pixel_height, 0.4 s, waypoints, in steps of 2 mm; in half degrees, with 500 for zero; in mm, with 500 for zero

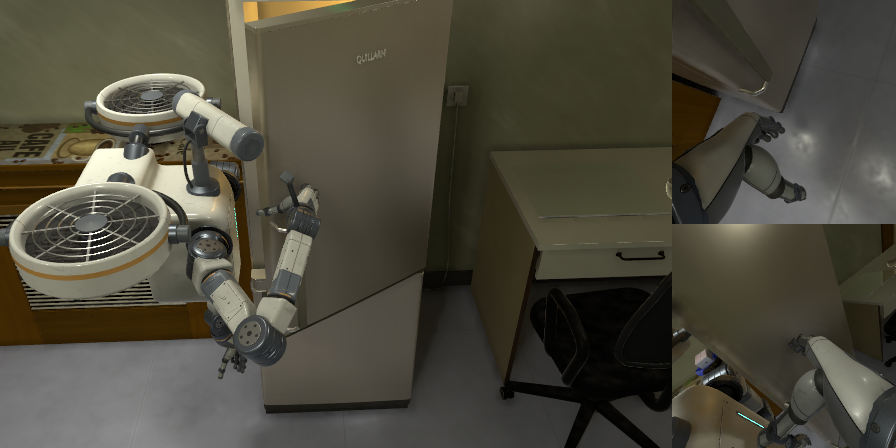R -133 819 1281, -67 41 62, 68 1 73, 96, tips 15 -25 116, 21 119 116, 4 119 118, -13 120 113, -28 117 93. L -351 1598 1435, -17 86 -48, -52 -49 -70, 88, tips 15 4 124, 21 -98 125, 4 -98 125, -12 -98 122, -28 -98 105. Camera 2011, 0 57 82, 100 0 0

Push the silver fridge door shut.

R276175597501504500500t500499499i500501500m500500500r500500500l500499501 L230371207500500500501t500500500r500500500l499500500
